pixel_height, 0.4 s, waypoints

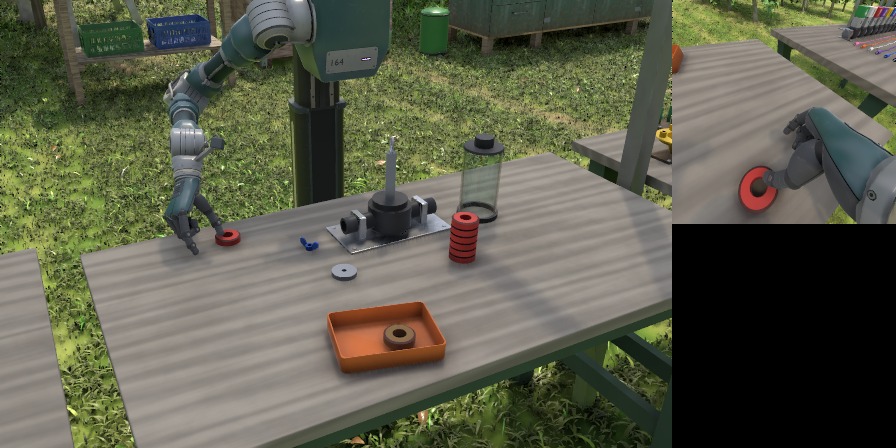R -284 711 1262, 44 87 -22, -46 2 -89, 46, tips 19 5 124, 15 87 126, 7 44 74, -10 40 66, -21 39 59. Base. Camera 738, 0 47 88, 100 1 0

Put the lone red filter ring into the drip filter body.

R206228050498498502496t491503500i499501500m500500500r500500499l501500500
